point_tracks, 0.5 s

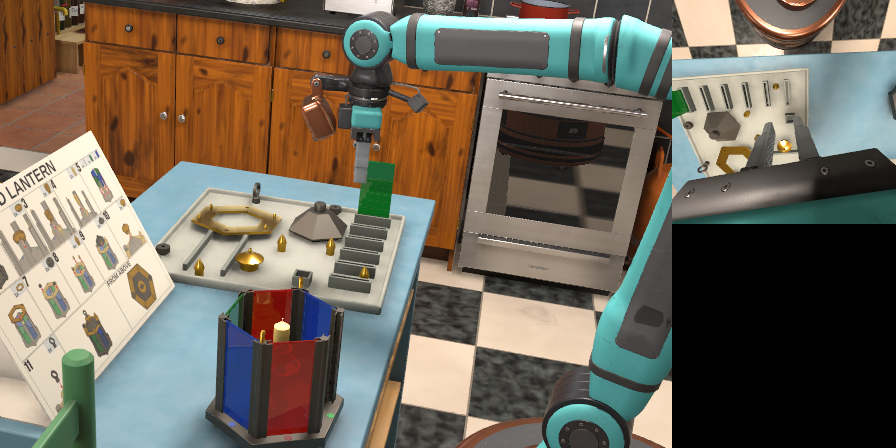R 41 -88 1492, -8 92 39, -2 39 -92, 27. Camera 731, 8 -91 -39
0: (366.3, 102.2, 1.446)
1: (359.3, 166.6, 1.514)
2: (359.5, 175.7, 1.471)

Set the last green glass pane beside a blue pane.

0: (378.5, 85.2, 1.582)
1: (372.5, 144.9, 1.650)
2: (370.8, 152.6, 1.607)
